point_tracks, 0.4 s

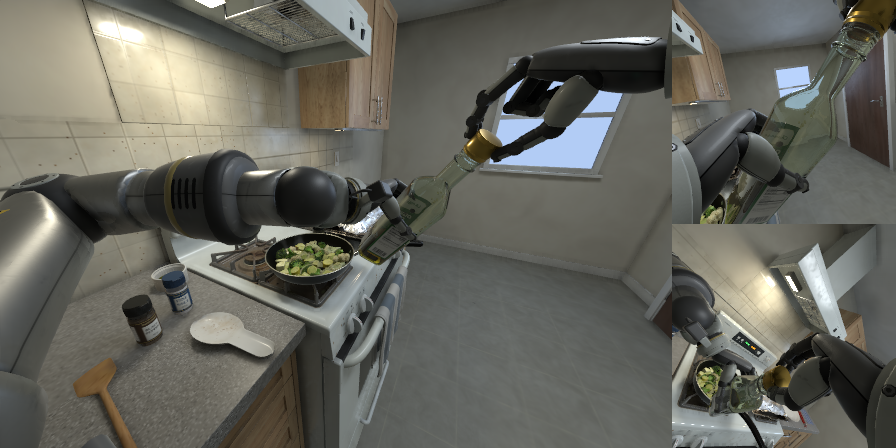R 171 -94 251, -30 52 80, -49 -80 34, 24, tips 14 21 104, 19 58 105, 5 58 106, -9 36 47, -18 35 42. L 130 -10 381, 73 57 37, -31 77 -56, 58, tips 13 -3 106, 17 -76 107, 3 -71 107, -11 -75 102, -23 -74 92. Head 28 22. Camera 441, 0 -93 -37
0: (635.5, -3.4, 0.154)
1: (502.8, 153.0, 0.243)
2: (474.2, 126.1, 0.258)
3: (0.014, 0.021, 0.104)
4: (0.019, 0.058, 0.105)
5: (0.005, 0.058, 0.106)
6: (-0.009, 0.036, 0.047)
7: (-0.018, 0.035, 0.042)
10: (363.1, 171.2, 0.336)
11: (408.8, 235.7, 0.359)
12: (414.1, 201.0, 0.403)
13: (0.013, -0.003, 0.106)
14: (0.017, -0.076, 0.107)
15: (0.003, -0.071, 0.107)
16: (-0.011, -0.075, 0.102)
17: (-0.023, -0.074, 0.092)
head: (0.488, 0.383)

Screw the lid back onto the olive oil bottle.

0: (626.7, 4.4, 0.157)
1: (493.7, 151.4, 0.249)
2: (475.2, 133.7, 0.258)
3: (0.017, 0.052, 0.091)
4: (0.018, 0.041, 0.099)
5: (0.005, 0.044, 0.100)
10: (362.9, 170.1, 0.334)
11: (409.1, 231.3, 0.362)
12: (413.6, 203.1, 0.397)
13: (0.011, -0.035, 0.103)
14: (0.019, -0.067, 0.108)
15: (0.004, -0.056, 0.104)
17: (-0.023, -0.071, 0.093)
